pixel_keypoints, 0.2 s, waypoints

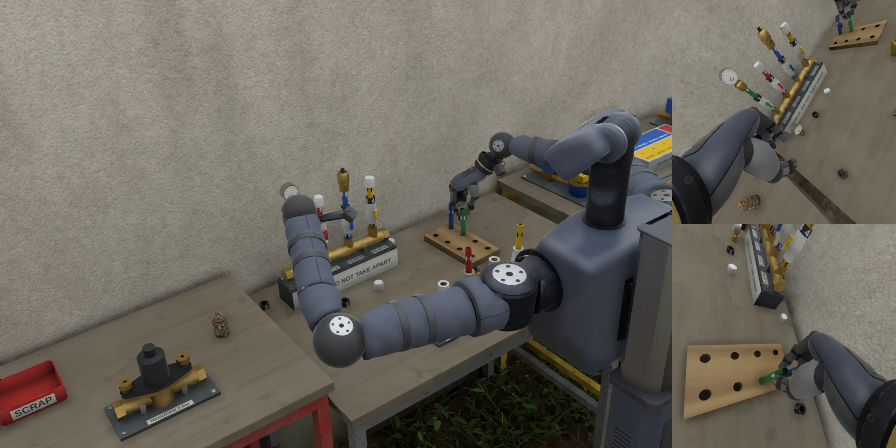R 365 -37 2137, 7 86 50, -100 3 8, 1, tips 15 36 124, 16 61 125, 7 44 65, -9 41 57, -21 41 52. L -46 90 1681, 8 86 50, 3 50 -86, 16, tips 15 -25 124, 15 -69 125, 6 -43 74, -10 -40 66, -21 -39 60. Base. Camera 1173, -8 -86 -50

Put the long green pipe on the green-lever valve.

R626419498627476498623475498t502512496i501489496m500500498r499501499l500500499 L474489500479565498479550502t500500500i500500500m500500500r500500500l500500500 B500500500
